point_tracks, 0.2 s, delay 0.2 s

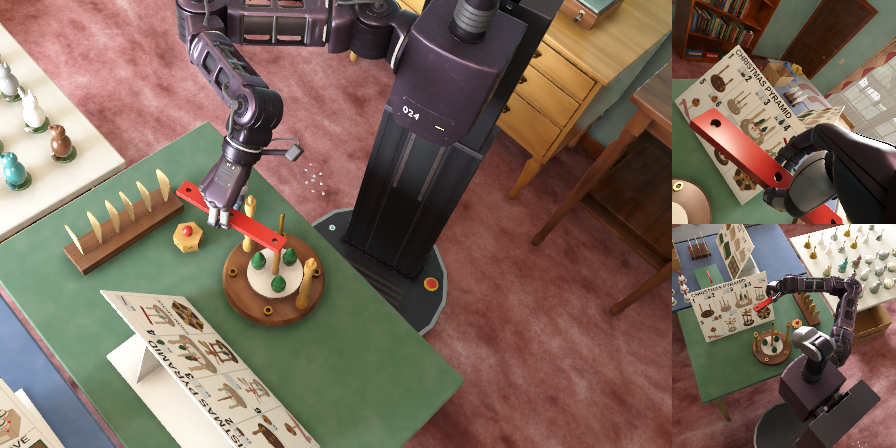R -181 -16 1083, -13 49 86, -49 72 -49, 22, tips 14 21 104, 21 56 105, 6 56 105, -8 35 47, -18 35 42. Base. Camera 1284, 14 -49 -86
0: (228.0, 174.4, 0.980)
1: (235.8, 205.0, 1.093)
2: (221.6, 222.8, 1.073)
3: (0.014, 0.021, 0.104)
4: (0.021, 0.056, 0.105)
5: (0.006, 0.056, 0.105)
6: (-0.008, 0.035, 0.047)
7: (-0.018, 0.035, 0.042)
base: (0.000, 0.000, 0.000)

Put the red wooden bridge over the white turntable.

0: (229.2, 174.4, 0.979)
1: (234.4, 208.0, 1.089)
2: (225.0, 219.6, 1.076)
3: (0.016, 0.044, 0.097)
4: (0.019, 0.043, 0.102)
5: (0.005, 0.044, 0.100)
6: (-0.008, 0.035, 0.048)
base: (-0.007, 0.112, -0.171)
